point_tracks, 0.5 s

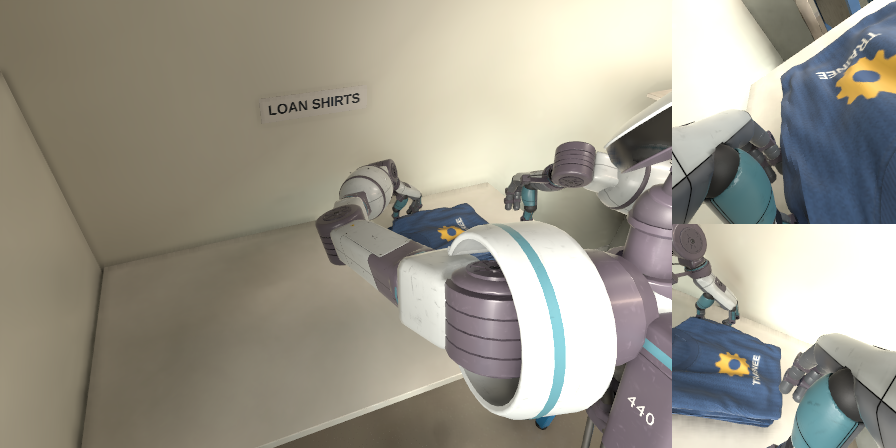R 512 -30 1143, 0 79 62, -2 -62 79, 66, tips 21 15 153, 30 101 155, 6 101 155. L 255 -30 1510, -2 74 67, -84 35 -41, 50, tips 21 -22 153, 30 -93 154, 6 -93 154. Base. Camera 959, -1 -79 -62
0: (529.2, 175.9, 1.069)
1: (522.5, 221.8, 1.109)
2: (511.1, 203.7, 1.177)
3: (0.021, 0.015, 0.153)
4: (0.030, 0.101, 0.155)
5: (0.006, 0.101, 0.155)
10: (408.2, 189.2, 1.429)
11: (396.3, 218.1, 1.496)
12: (410.9, 211.6, 1.524)
13: (0.021, -0.022, 0.153)
14: (0.030, -0.093, 0.154)
15: (0.006, -0.093, 0.154)
base: (0.000, 0.000, 0.000)

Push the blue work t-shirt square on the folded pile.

0: (529.3, 175.8, 1.069)
1: (522.6, 221.8, 1.109)
2: (511.1, 203.6, 1.176)
10: (408.8, 189.6, 1.427)
11: (396.7, 218.4, 1.494)
12: (411.7, 212.5, 1.521)
13: (0.024, -0.023, 0.153)
